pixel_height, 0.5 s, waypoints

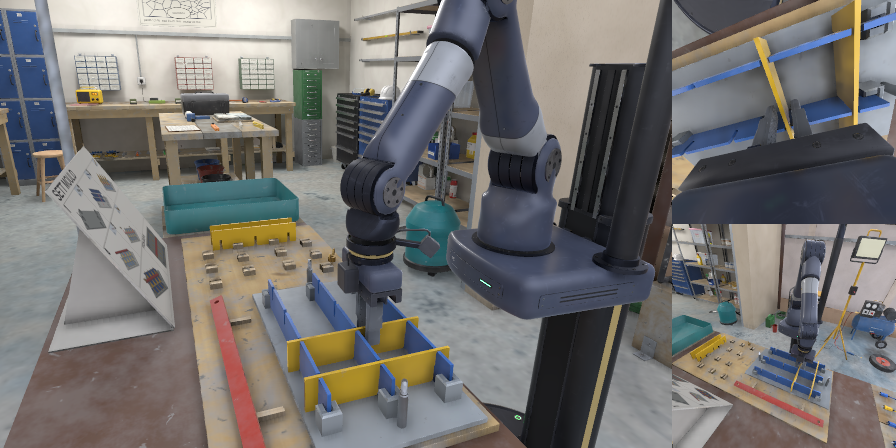R 52 373 593, 0 100 0, 34 0 -94, 22. Base. Camera 434, 0 32 95, 100 -1 0

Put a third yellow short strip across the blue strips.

R364306098500499501500 B501499500
